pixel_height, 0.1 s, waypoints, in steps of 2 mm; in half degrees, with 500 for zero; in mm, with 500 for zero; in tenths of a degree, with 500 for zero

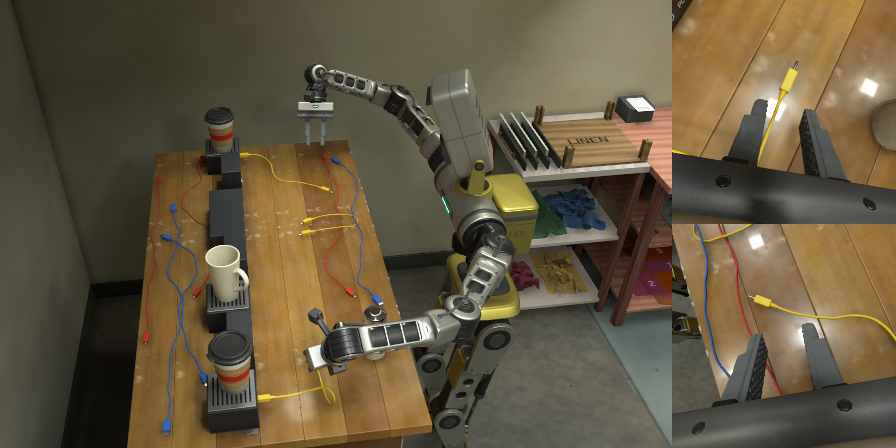R -63 1182 1932, -2 82 -57, -100 -1 2, 33. L -29 1250 1106, -23 82 53, 92 1 39, 30. Base. Camera 2411, 0 61 79, 100 0 0

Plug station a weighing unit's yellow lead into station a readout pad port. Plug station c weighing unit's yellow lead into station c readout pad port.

R318148606500482499500 L322358580499501499501
